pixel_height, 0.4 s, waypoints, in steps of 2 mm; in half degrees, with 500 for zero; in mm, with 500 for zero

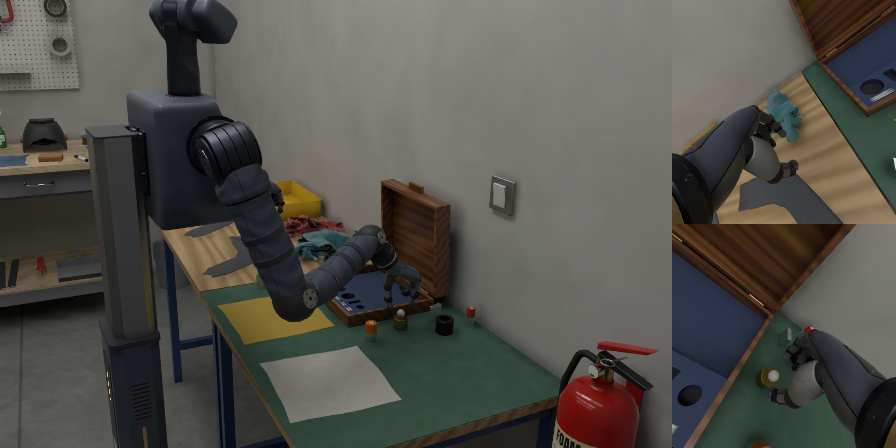R 181 711 1518, 0 100 0, 91 0 42, 32, tips 15 14 125, 15 79 126, 6 43 74, -10 40 66, -21 39 60. L -204 599 1922, 1 100 -1, -88 0 -48, 26, tips 15 -19 124, 15 -75 125, 6 -44 74, -10 -40 66, -21 -39 60. Camera 1607, 0 31 95, 100 -1 0

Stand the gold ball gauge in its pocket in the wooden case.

R400317425500500500501t500499500i500500500m500500500r500500500l500500500 L269213503500500500499t500499500i500499500m500500499r500500499l500500500
